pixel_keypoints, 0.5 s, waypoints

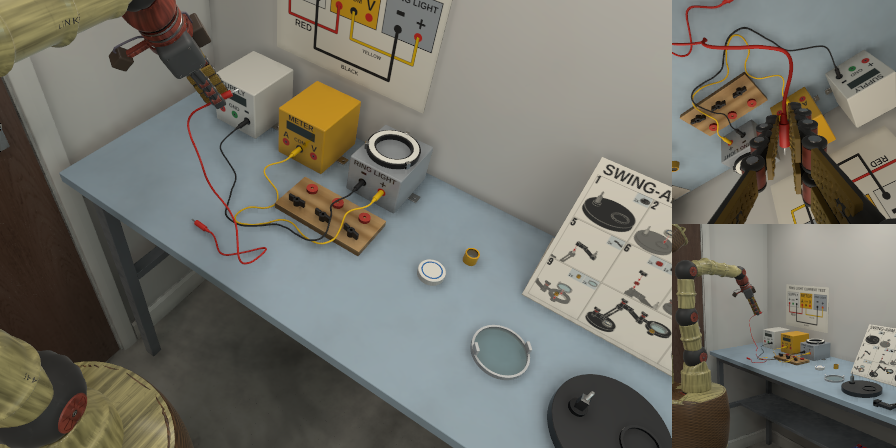R -209 -223 910, 18 30 94, -45 -82 35, 10. Base. Camera 843, 9 -67 -74

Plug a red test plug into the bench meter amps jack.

R388300701406364675400356670 B500500500
